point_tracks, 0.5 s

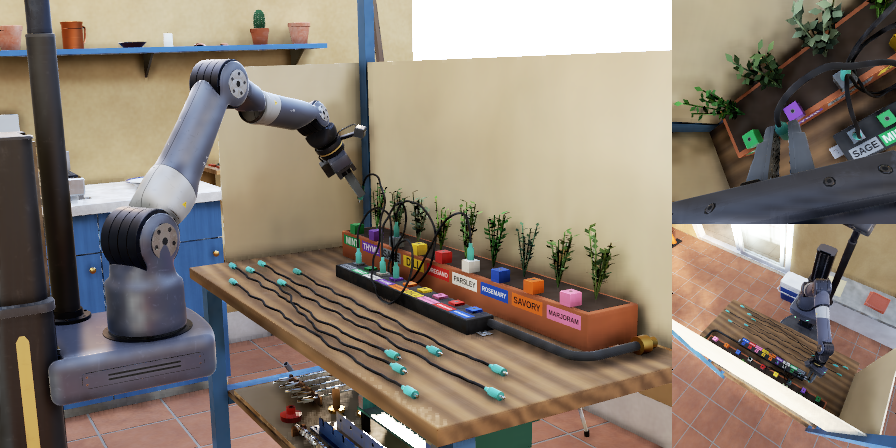R 56 -83 2070, 51 74 43, 21 38 -90, 12. Base. Camera 505, -4 -98 -19
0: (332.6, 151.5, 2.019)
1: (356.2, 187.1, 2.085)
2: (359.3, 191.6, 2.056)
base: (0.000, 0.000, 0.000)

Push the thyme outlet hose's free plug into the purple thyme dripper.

0: (337.0, 175.4, 2.039)
1: (366.0, 206.2, 2.101)
2: (369.8, 207.6, 2.083)
